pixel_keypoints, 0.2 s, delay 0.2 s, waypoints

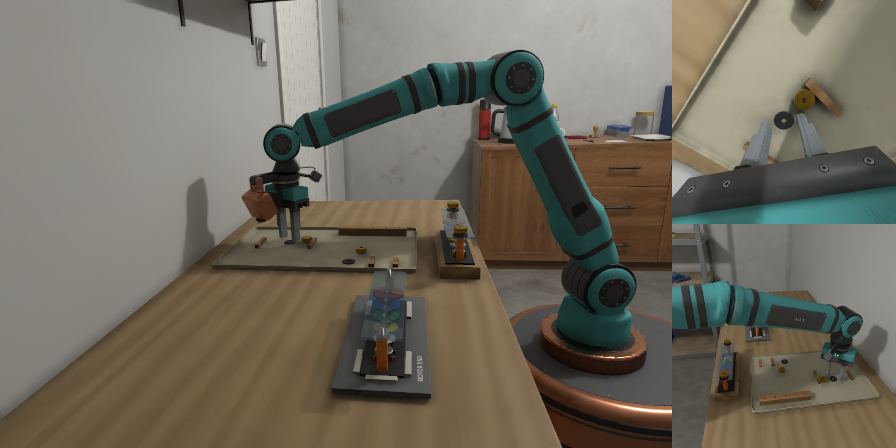R -115 25 1144, 5 96 27, 72 16 -68, 37. Camera 1160, -5 -96 -27

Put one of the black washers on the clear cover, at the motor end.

R449448503446516503460522503
